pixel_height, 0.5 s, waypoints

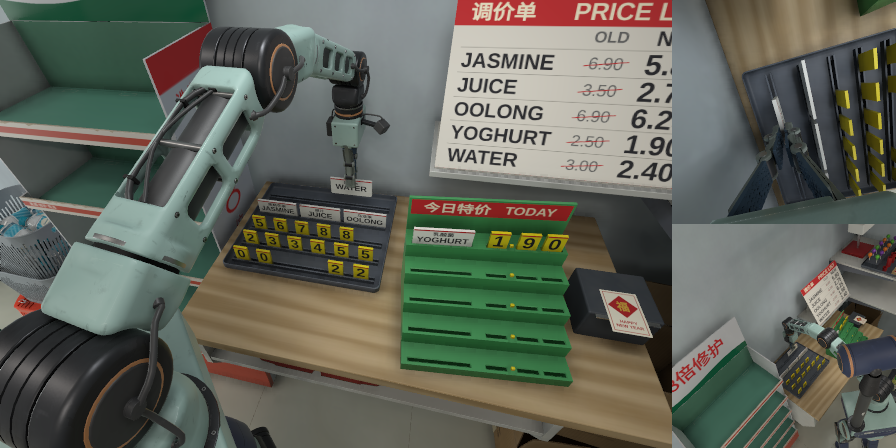R 10 548 759, 0 100 2, -24 2 -97, 5. Base. Camera 658, -4 68 73, 100 5 0

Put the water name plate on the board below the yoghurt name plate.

R379156252499495500495
